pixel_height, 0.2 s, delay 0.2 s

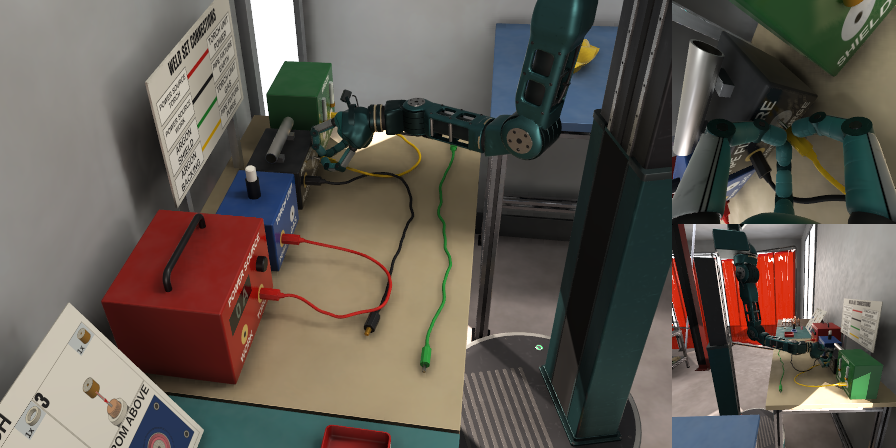R -84 886 1348, -72 69 7, 69 72 -10, 11, tips 0 -6 131, 16 9 138, -14 8 135. Base. Camera 943, -3 62 78, 100 5 0

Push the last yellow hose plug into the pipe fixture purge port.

R328157058500502500490t500499501i488494491m509495494 B500500500
